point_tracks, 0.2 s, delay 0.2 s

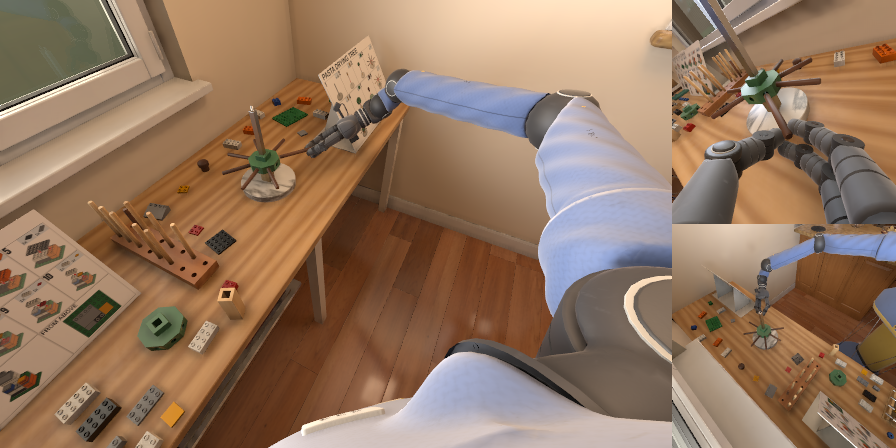R -78 -248 992, -85 49 21, -1 -41 91, 0, tips 0 -10 176, 15 14 179, -15 3 174. Base. Camera 688, 0 -65 -76
0: (342.3, 129.6, 0.967)
1: (311.7, 149.9, 0.983)
2: (312.1, 148.8, 1.001)
3: (0.000, -0.010, 0.176)
4: (0.015, 0.014, 0.179)
5: (-0.015, 0.003, 0.174)
base: (0.000, 0.000, 0.000)

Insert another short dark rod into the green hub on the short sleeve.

0: (341.0, 130.2, 0.965)
1: (310.4, 150.5, 0.982)
2: (310.8, 149.4, 1.000)
3: (0.000, 0.002, 0.171)
4: (0.015, -0.004, 0.171)
5: (-0.015, -0.001, 0.173)
